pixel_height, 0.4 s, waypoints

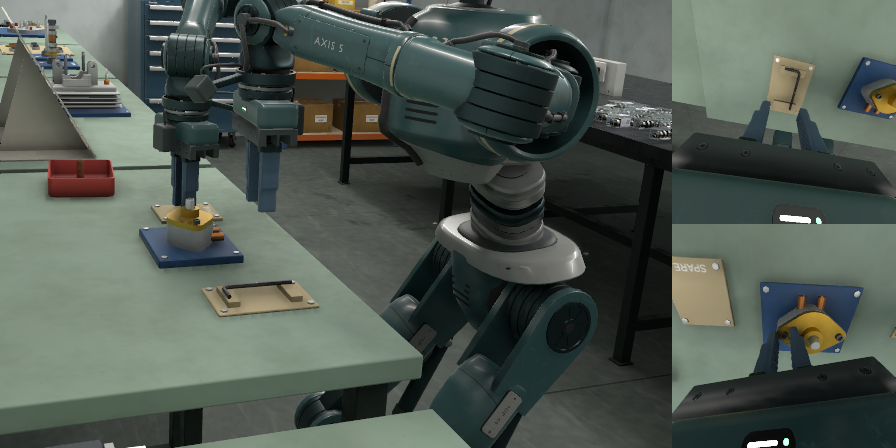R -201 352 1246, -1 100 0, 62 0 -79, 16. L -72 278 1018, 0 100 0, -37 0 93, 38. Base. Camera 417, 2 29 96, 100 -7 0

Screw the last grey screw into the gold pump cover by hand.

R183199064500405500500 L260195139 B500500500
